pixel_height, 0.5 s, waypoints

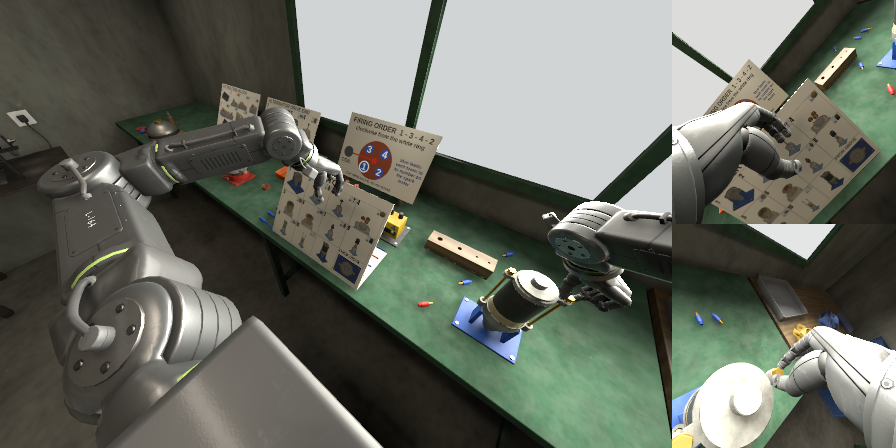R 467 416 213, 0 100 0, 97 0 -23, 2, tips 13 29 104, 14 50 105, 6 38 52, -9 35 47, -18 35 43. L -19 346 453, 0 100 0, -76 0 -65, 33, tips 12 -16 105, 20 -62 105, 5 -63 106, -8 -34 55, -18 -33 50. Base. Camera 663, 0 71 71, 100 0 0

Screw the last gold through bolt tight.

R571296248501400501505t500496500i500504500m500500500r500500500l500500500 L327194317500500500501t500500500i500500500r500500499l500500500 B500500500
